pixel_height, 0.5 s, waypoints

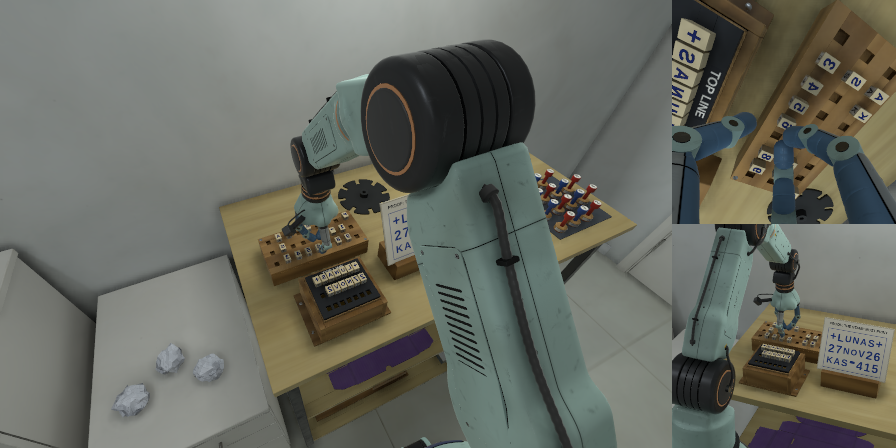R -47 585 508, -4 100 6, -42 -7 91, 18, tips 0 -36 146, 7 4 146, -7 4 146. Base. Camera 705, 0 73 69, 100 0 0

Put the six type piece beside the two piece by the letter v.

R314239077502500500498t500500500i498500499m501500500 B500500500
